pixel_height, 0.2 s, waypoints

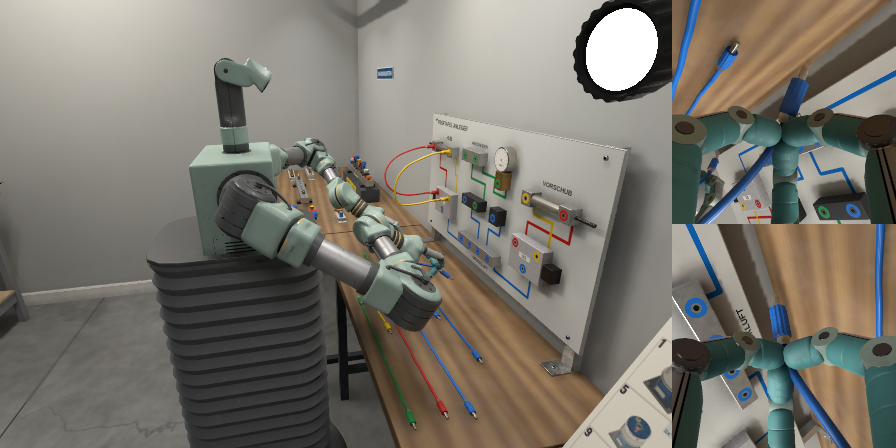R 263 502 955, 79 59 16, -55 56 62, 1, tips 0 -8 135, 9 4 132, -8 2 130. L 191 507 1179, 78 58 -24, 31 -2 95, 0, tips 0 7 134, 8 -6 133, -6 -3 133. Base. Camera 610, -1 35 93, 100 4 0

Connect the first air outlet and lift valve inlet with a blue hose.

R432260114507491489518t500522479i473486472m525489476 L397231120494506476522t500478480i473517470m525513472 B500500500
